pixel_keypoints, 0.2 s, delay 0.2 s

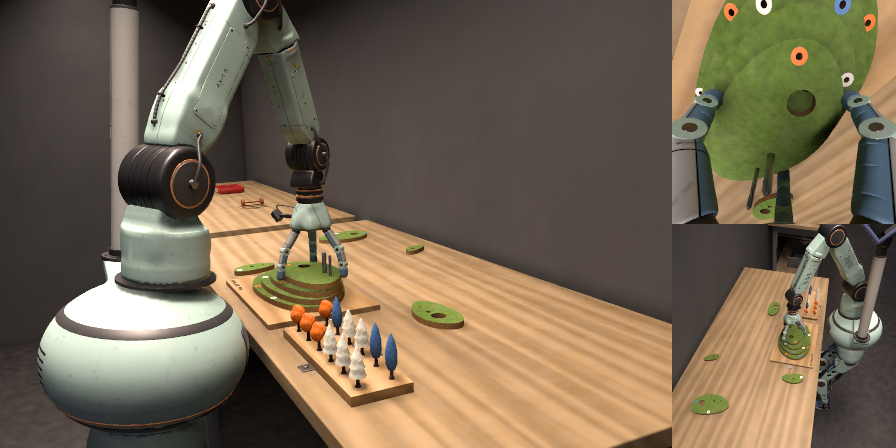R -50 98 1331, 4 98 19, 85 -13 51, 138, tips 0 -80 147, 66 37 148, -66 37 148. Base. Camera 397, -4 -98 -19

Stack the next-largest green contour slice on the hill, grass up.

R474486500444574499507555501t500498500i504503499m496503499 B500500500
